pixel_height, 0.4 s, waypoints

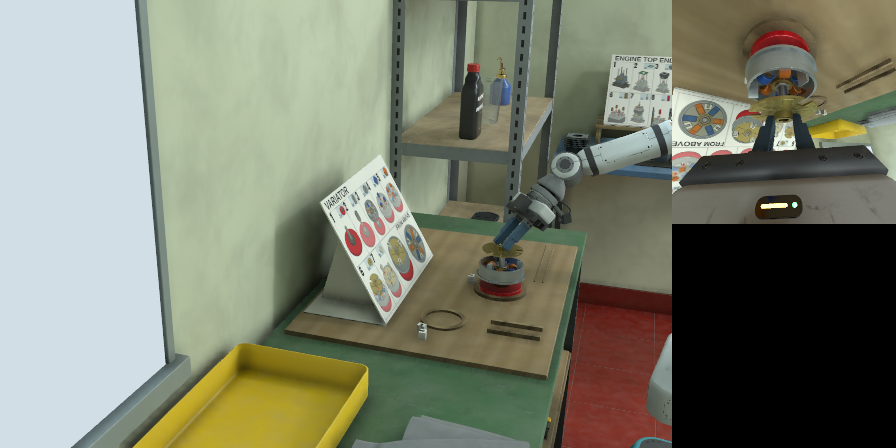R 388 665 1717, -66 71 -26, 36 0 -93, 25. Base. Camera 799, 0 34 94, 100 0 0

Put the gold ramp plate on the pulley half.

R502245126500500500494 B500500500
